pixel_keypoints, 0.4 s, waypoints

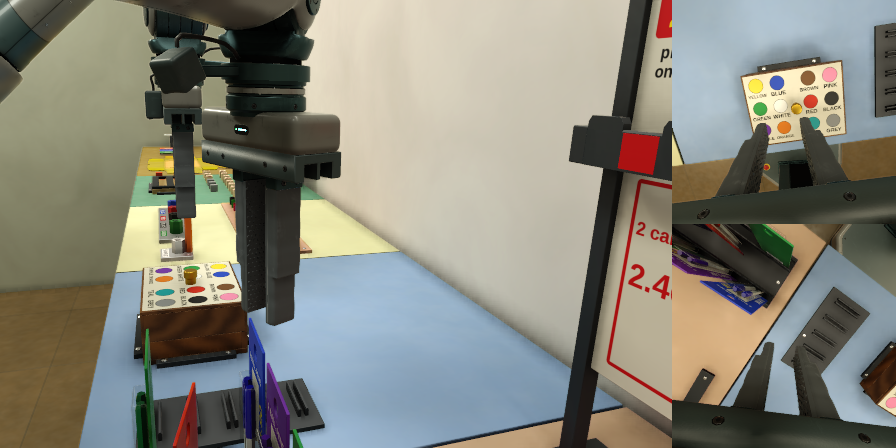R -61 69 462, -3 97 25, -69 -20 69, 26. L -215 -26 745, -2 97 25, 31 25 -92, 40. Base. Camera 353, 3 -97 -25

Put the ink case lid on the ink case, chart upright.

R430414501447627501416603501 L344324514349457514347445513 B500500500
